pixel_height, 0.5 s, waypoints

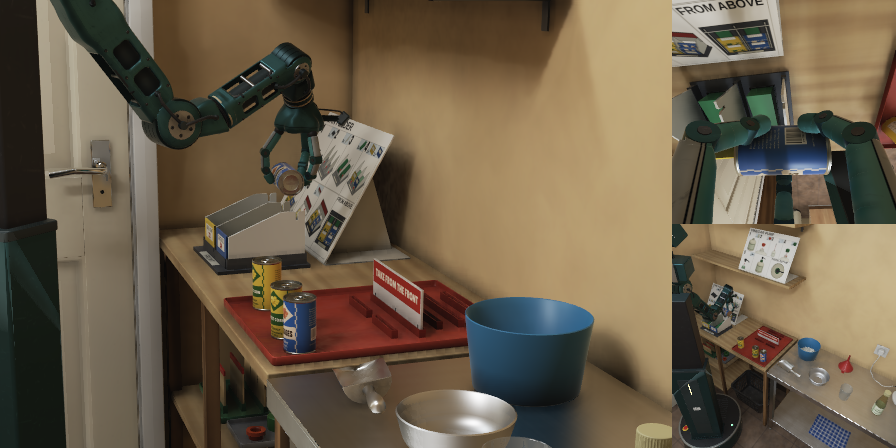R -76 398 2220, -5 100 1, -29 -1 -96, 50, tips 0 -24 150, 21 12 151, -45 26 153. Base. Camera 587, 0 22 98, 100 -1 0

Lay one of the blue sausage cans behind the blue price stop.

R291187156499487498485t499505498i479496491m527487493 B500500500
